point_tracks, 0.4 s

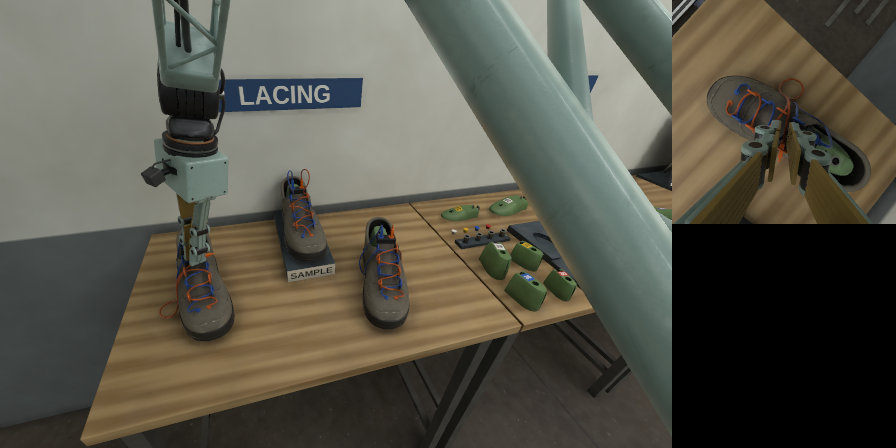R -311 62 672, -21 83 51, -74 -48 47, 11. Camera 585, 3 -82 -56
0: (192.2, 204.3, 0.610)
1: (197.5, 255.0, 0.665)
2: (190.1, 247.6, 0.679)

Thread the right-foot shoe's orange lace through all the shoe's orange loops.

0: (187.2, 196.8, 0.594)
1: (196.3, 249.9, 0.649)
2: (188.3, 238.4, 0.673)
